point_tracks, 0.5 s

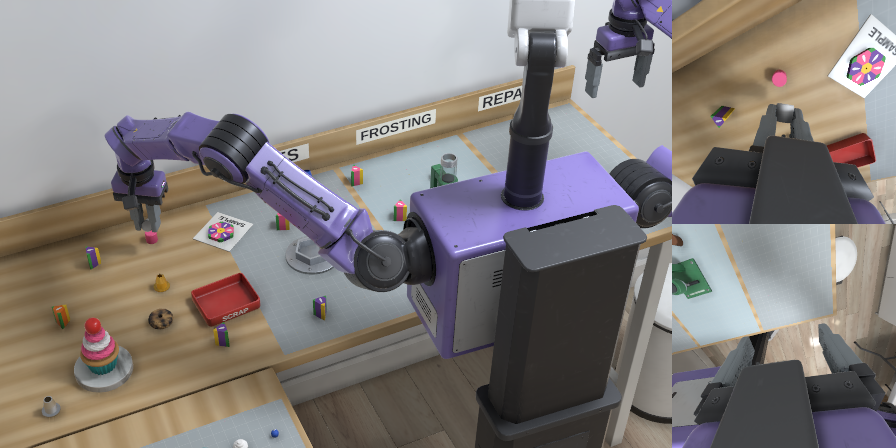R 540 -271 1937, 2 76 65, 94 -23 24, 94. L -376 -3 2000, 3 73 68, 98 10 -15, 23. Base. Camera 1377, -2 -76 -65
0: (624.8, 28.0, 1.858)
1: (588.3, 88.7, 1.923)
2: (640.2, 77.2, 1.950)
10: (136.8, 175.9, 1.918)
11: (156.9, 222.8, 1.997)
12: (136.2, 220.6, 2.004)
base: (0.000, 0.000, 0.000)

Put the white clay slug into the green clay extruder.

0: (625.0, 28.0, 1.858)
1: (588.5, 88.7, 1.923)
2: (640.3, 77.2, 1.950)
10: (161.3, 167.3, 1.924)
11: (169.4, 224.9, 1.973)
12: (152.5, 219.3, 1.987)
